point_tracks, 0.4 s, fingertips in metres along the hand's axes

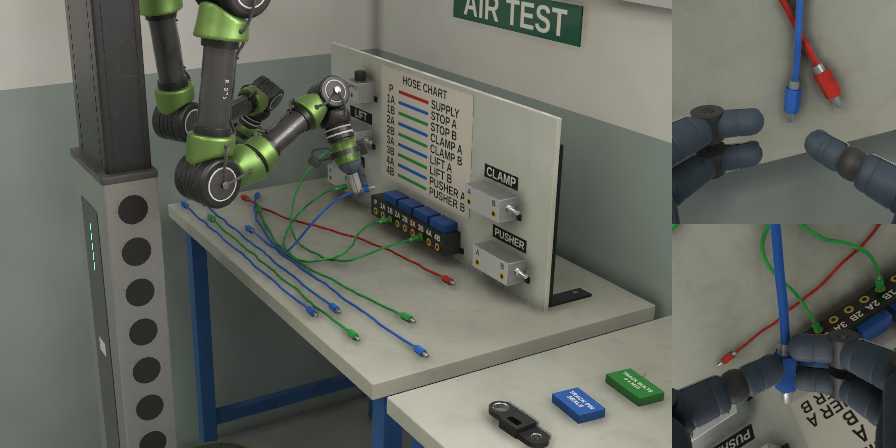R 55 -71 2238, 29 71 64, -11 -64 76, 3, tips 0 -9 127, 12 11 131, -12 12 132. L -224 -141 2799, 15 90 42, -99 12 9, 24, tips 0 21 130, 12 -20 131, -12 -20 131. Base. Camera 1776, -1 -94 -35
0: (344.4, 150.3, 2.161)
1: (360.5, 194.2, 2.229)
2: (359.1, 187.6, 2.247)
3 thumb: (0.000, -0.009, 0.127)
4 index: (0.012, 0.011, 0.131)
5 middle: (-0.012, 0.012, 0.132)
10: (246.5, 132.0, 2.749)
11: (246.8, 173.3, 2.801)
12: (262.4, 171.2, 2.797)
13 thumb: (0.000, 0.021, 0.130)
14 index: (0.012, -0.020, 0.131)
15 middle: (-0.012, -0.020, 0.131)
base: (0.000, 0.000, 0.000)

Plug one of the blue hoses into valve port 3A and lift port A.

0: (344.5, 150.3, 2.161)
1: (360.5, 193.7, 2.230)
2: (359.3, 188.1, 2.246)
3 thumb: (0.000, 0.006, 0.117)
4 index: (0.012, -0.003, 0.122)
5 middle: (-0.012, -0.004, 0.121)
10: (247.1, 138.8, 2.756)
11: (247.2, 179.9, 2.808)
12: (263.0, 177.8, 2.804)
14 index: (0.012, -0.021, 0.131)
